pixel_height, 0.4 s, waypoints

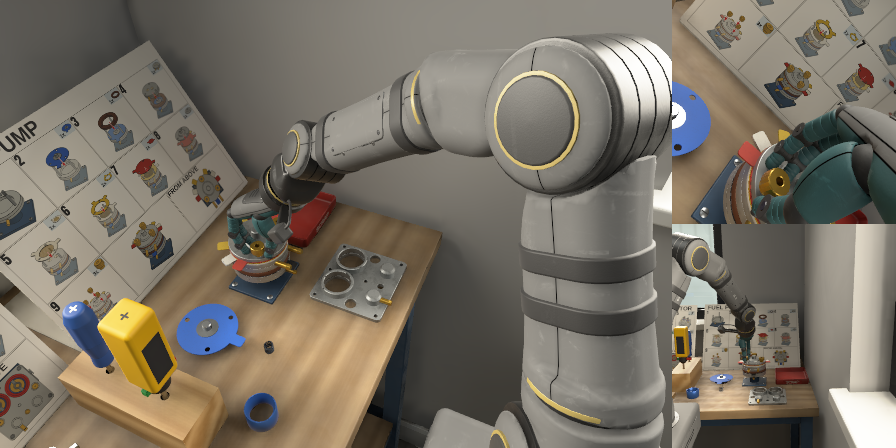R -128 533 510, 1 100 -1, -88 2 47, 21, tips 12 22 105, 20 55 106, 4 55 105. Base. Camera 638, -2 69 72, 100 3 0

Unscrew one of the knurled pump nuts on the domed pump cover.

R256246108501570500499t500500500i500501500m501501500
